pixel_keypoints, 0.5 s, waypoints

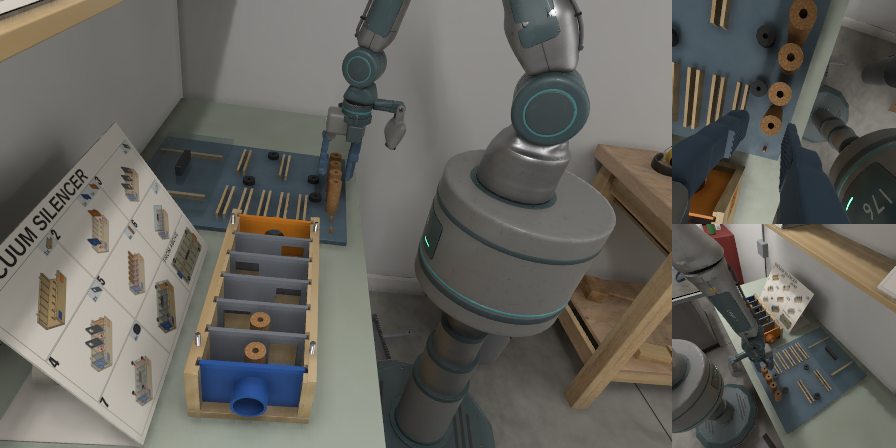R 22 -118 1027, -14 80 58, 99 12 8, 44. Base. Camera 621, 14 -80 -58

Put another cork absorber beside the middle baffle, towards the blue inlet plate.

R512377525 B500500500
